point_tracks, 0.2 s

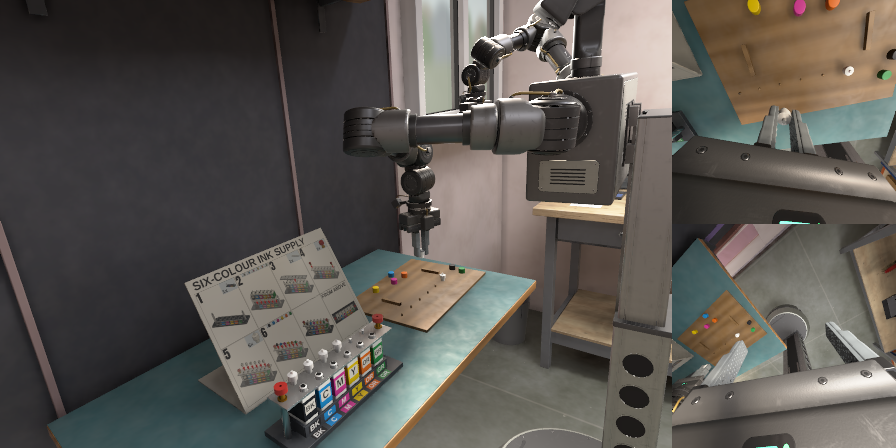R 496 -309 1488, 10 95 29, 89 -22 41, 110. L 246 79 1211, 10 95 29, 90 -21 39, 17. Base. Camera 606, -10 -95 -28
0: (474.7, 100.9, 1.453)
1: (460.9, 138.5, 1.461)
2: (488.4, 133.6, 1.514)
10: (418.3, 210.4, 1.177)
11: (425.4, 248.8, 1.219)
12: (414.9, 251.8, 1.204)
base: (0.000, 0.000, 0.000)

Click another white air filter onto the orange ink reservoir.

0: (474.7, 101.0, 1.453)
1: (460.9, 138.5, 1.461)
2: (488.4, 133.6, 1.514)
10: (407.8, 215.7, 1.120)
11: (414.0, 256.1, 1.161)
12: (406.0, 258.8, 1.148)
